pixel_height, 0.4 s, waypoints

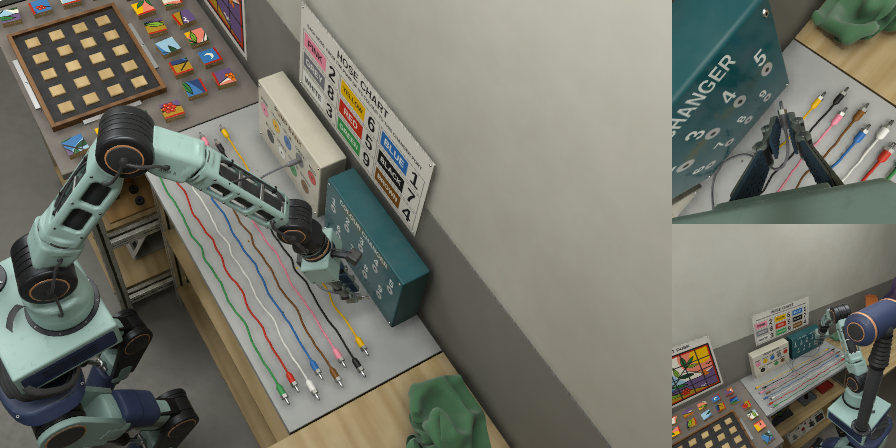R 119 1439 795, 44 90 -2, -9 2 -100, 15. Base. Camera 1543, 5 83 56, 100 -6 0

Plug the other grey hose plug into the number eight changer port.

R340279091498450502485
